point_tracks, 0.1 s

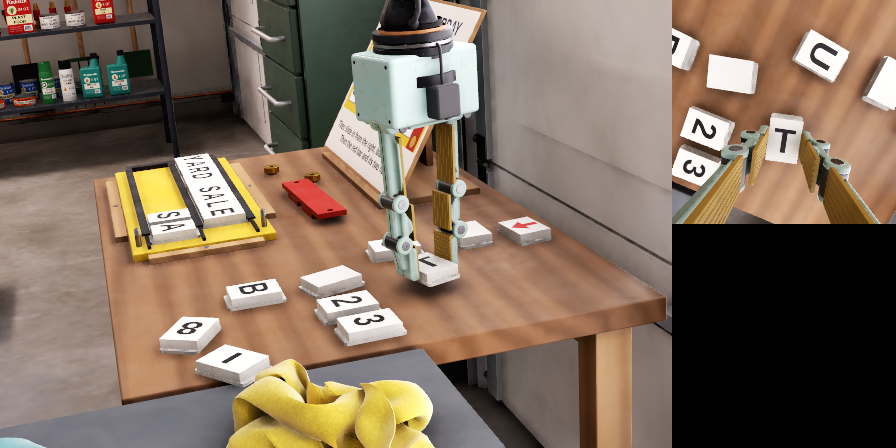R 107 33 1221, 9 95 31, 85 -23 48, 43. Camera 456, -9 -95 -30
0: (419.0, 152.2, 1.185)
1: (403.6, 257.3, 1.206)
2: (446.9, 244.1, 1.237)

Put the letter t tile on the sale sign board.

0: (397.2, 131.6, 1.190)
1: (384.1, 235.0, 1.217)
2: (424.2, 225.6, 1.236)
